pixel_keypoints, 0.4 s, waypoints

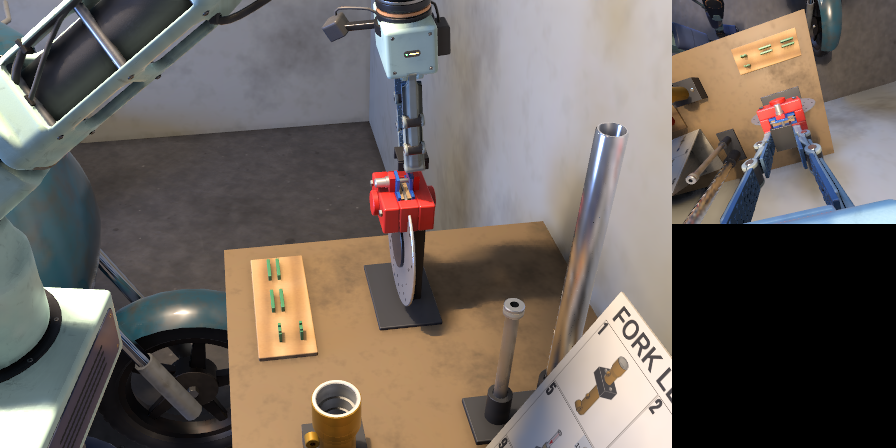R 96 -99 1059, 10 79 60, -10 -59 80, 33. Base. Camera 810, -1 -80 -60

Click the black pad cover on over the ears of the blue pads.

R562259501568391514565379489 B500500500
